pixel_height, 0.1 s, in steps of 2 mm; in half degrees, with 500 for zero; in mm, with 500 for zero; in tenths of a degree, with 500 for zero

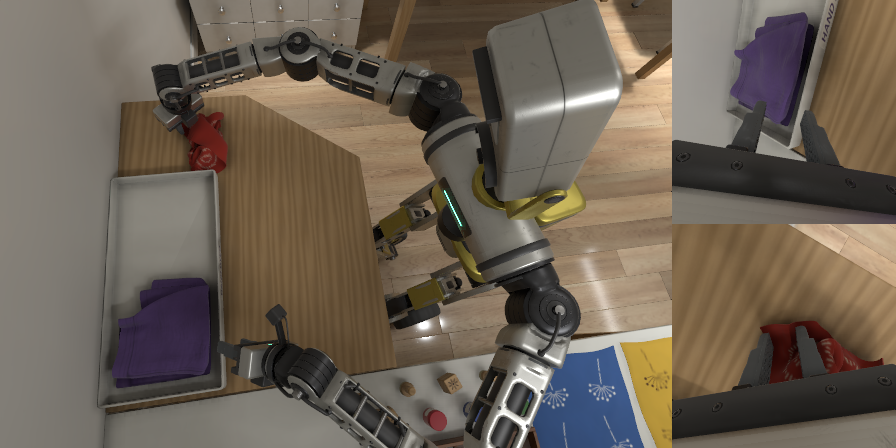R -335 873 568, -16 98 14, 67 0 74, 28. L -135 759 2, -71 67 20, 70 71 10, 41. Base. Camera 1688, 8 94 32, 100 -8 0

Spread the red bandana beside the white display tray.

R184125407501500499495 L233345465
